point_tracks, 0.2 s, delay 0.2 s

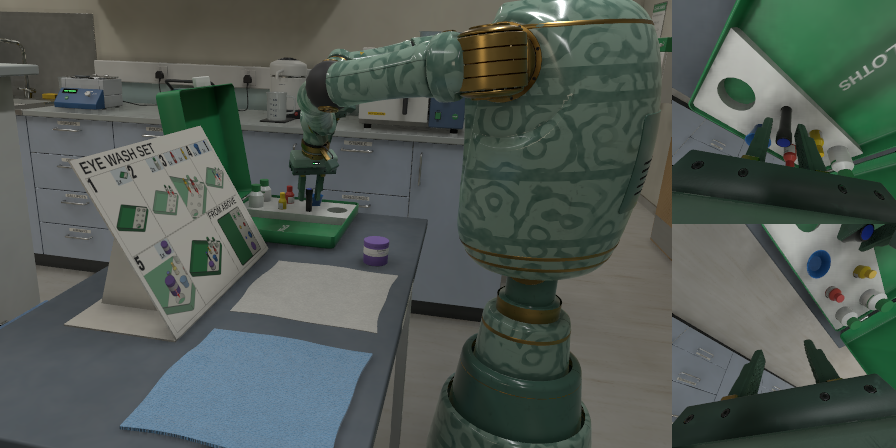R -44 -235 1573, -26 85 46, -65 20 -74, 55. L -69 -74 1447, -13 83 55, -95 6 -31, 32. Base. Camera 1249, 3 -95 -30
0: (330.1, 98.2, 1.518)
1: (328.0, 137.8, 1.601)
2: (310.1, 140.3, 1.546)
10: (313.4, 152.6, 1.381)
11: (298.5, 194.8, 1.439)
12: (318.0, 193.9, 1.455)
base: (0.000, 0.000, 0.000)

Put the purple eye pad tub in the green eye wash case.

0: (330.2, 98.3, 1.518)
1: (328.0, 137.9, 1.601)
2: (310.2, 140.4, 1.546)
10: (314.0, 140.8, 1.369)
11: (299.0, 183.8, 1.427)
12: (318.6, 183.0, 1.443)
